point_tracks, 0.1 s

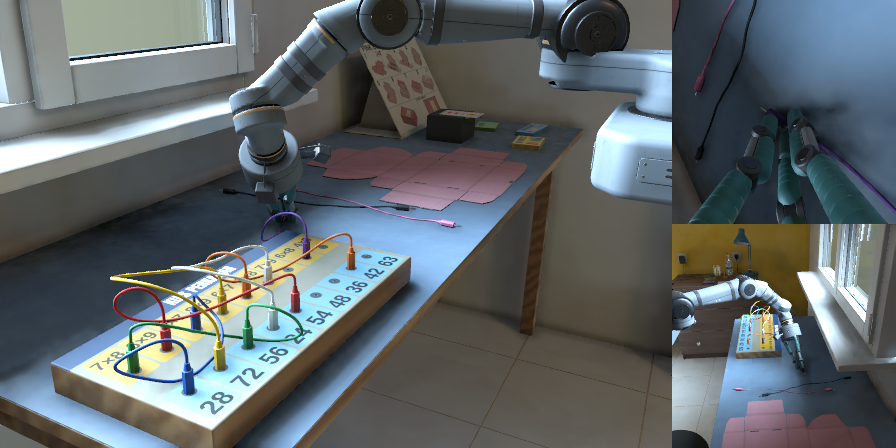R -97 -21 1230, 7 51 86, 82 47 -34, 14. Camera 430, 0 -94 -35
0: (274.6, 176.5, 1.127)
1: (277.0, 208.1, 1.236)
2: (291.1, 216.4, 1.224)

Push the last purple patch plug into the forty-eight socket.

0: (274.9, 176.9, 1.127)
1: (280.3, 210.0, 1.234)
2: (288.7, 214.9, 1.227)
